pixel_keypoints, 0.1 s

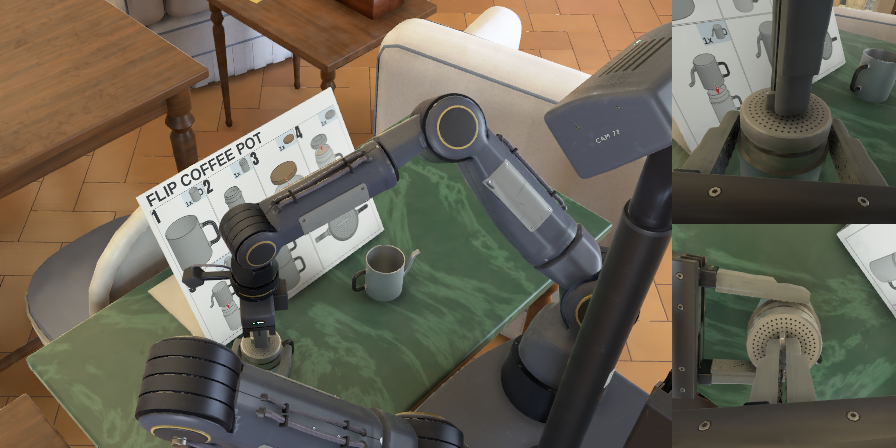R -116 174 1230, 0 71 70, -13 -70 70, 3. L -116 200 1257, 14 -55 82, 99 11 -10, 69. Camera 1121, 1 -70 -71

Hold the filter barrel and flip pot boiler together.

R419593501423675503427661500 L408772500450693501401684500
